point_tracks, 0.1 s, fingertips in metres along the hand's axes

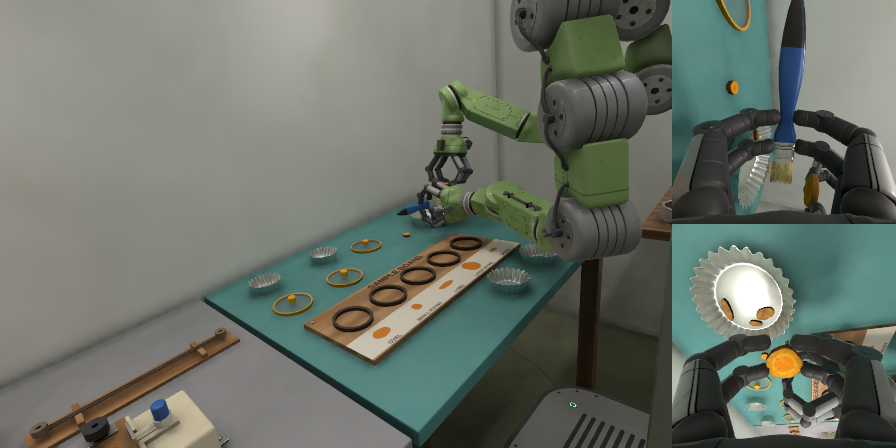R 333 -112 1138, -1 98 19, 58 16 -80, 18, tips 18 -20 128, 18 14 127, -18 26 131, -18 -24 131. L 252 -52 1098, -54 0 84, -24 -96 -16, 10, tips 18 15 130, 18 -11 130, -18 -18 130, -18 19 130. Base. Camera 413, -15 -94 -30
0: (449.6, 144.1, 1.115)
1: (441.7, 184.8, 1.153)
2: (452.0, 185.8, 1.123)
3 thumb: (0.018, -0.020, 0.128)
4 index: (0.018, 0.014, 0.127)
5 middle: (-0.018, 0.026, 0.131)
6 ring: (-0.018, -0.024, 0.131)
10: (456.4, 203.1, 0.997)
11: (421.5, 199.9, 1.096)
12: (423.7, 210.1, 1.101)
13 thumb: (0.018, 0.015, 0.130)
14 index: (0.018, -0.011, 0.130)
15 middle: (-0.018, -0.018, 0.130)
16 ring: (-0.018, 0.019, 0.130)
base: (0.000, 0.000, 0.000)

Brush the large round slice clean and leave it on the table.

0: (449.7, 144.1, 1.115)
1: (441.7, 184.7, 1.153)
2: (452.0, 185.8, 1.122)
4 index: (0.018, 0.015, 0.127)
5 middle: (-0.018, 0.015, 0.127)
6 ring: (-0.018, -0.014, 0.126)
10: (451.4, 205.0, 0.987)
11: (416.9, 203.4, 1.086)
12: (418.4, 210.2, 1.089)
13 thumb: (0.018, 0.010, 0.127)
14 index: (0.018, 0.000, 0.123)
15 middle: (-0.018, -0.010, 0.126)
16 ring: (-0.018, 0.009, 0.125)
